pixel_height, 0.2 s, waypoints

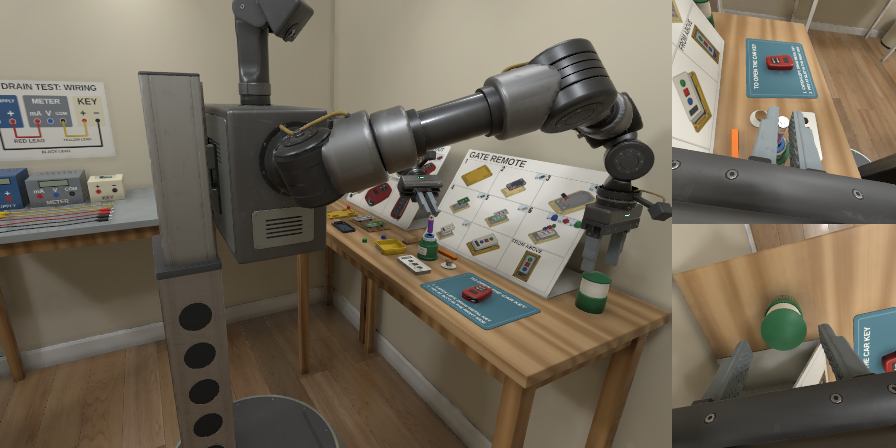R 537 309 702, 0 100 0, -89 0 -45, 70. L 254 283 958, 18 50 -85, -98 0 -20, 12. Base. Camera 412, 1 32 95, 100 -2 0

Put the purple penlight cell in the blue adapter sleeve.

R599261103 L430211128500500500495 B500500500
